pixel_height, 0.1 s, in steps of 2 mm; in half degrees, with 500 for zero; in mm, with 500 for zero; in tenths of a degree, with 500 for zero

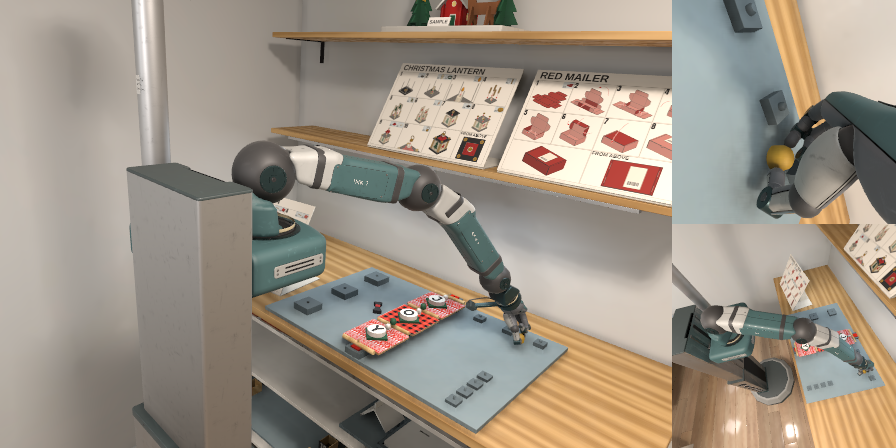R 541 685 1190, 34 90 -28, 54 6 84, 16, tips 17 25 107, 17 69 108, 6 43 74. Base. Camera 1582, 2 30 95, 100 -5 0

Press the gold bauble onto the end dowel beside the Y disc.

R522341448500500500496t501503500i501495500m500500500
